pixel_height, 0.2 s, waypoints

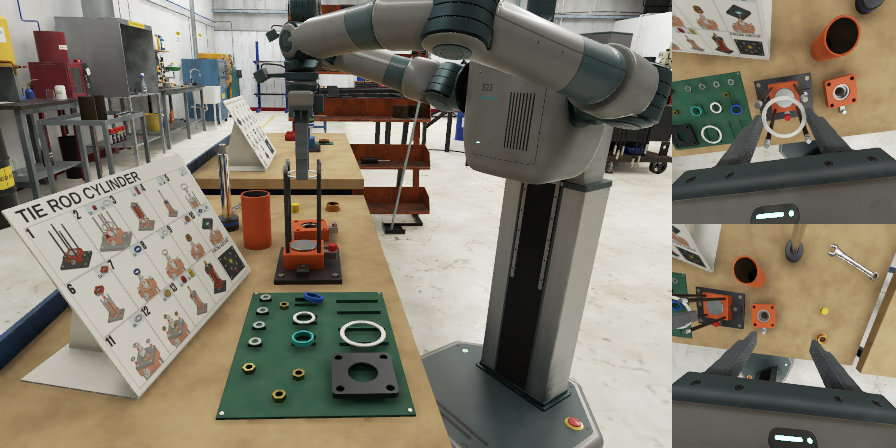R -79 111 1204, 0 100 0, -3 0 100, 94. L -70 204 943, 0 100 -1, -4 1 100, 77. Base. Camera 430, 0 33 94, 100 -1 0

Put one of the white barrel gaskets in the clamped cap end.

R305114319 L302200155500500500490 B500500500
